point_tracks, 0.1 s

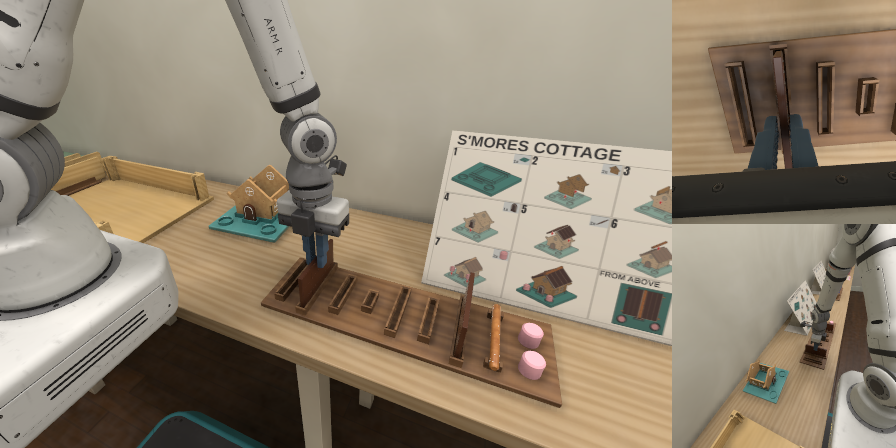R -35 62 602, 3 85 53, 91 19 -36, 11. Camera 448, -1 -85 -52
0: (311.3, 198.3, 0.538)
1: (307.9, 255.4, 0.607)
2: (323.3, 259.4, 0.596)

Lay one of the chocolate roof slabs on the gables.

0: (311.3, 198.4, 0.539)
1: (308.7, 255.7, 0.607)
2: (322.6, 259.3, 0.597)
